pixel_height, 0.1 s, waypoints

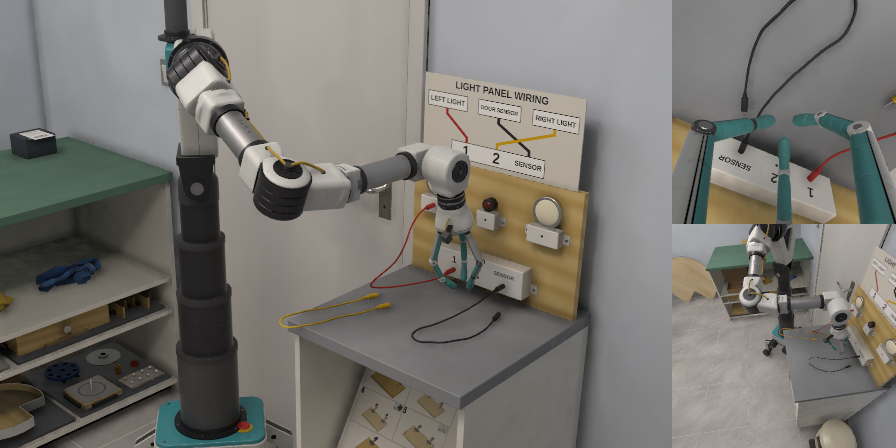R 281 844 1867, 17 97 17, -67 -1 74, 26, tips 0 -19 199, 17 9 199, -17 10 200. Base. Camera 927, 0 35 94, 100 0 0

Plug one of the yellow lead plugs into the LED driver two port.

R455277091487501512499t500501500i500500500m500500500 B500500501
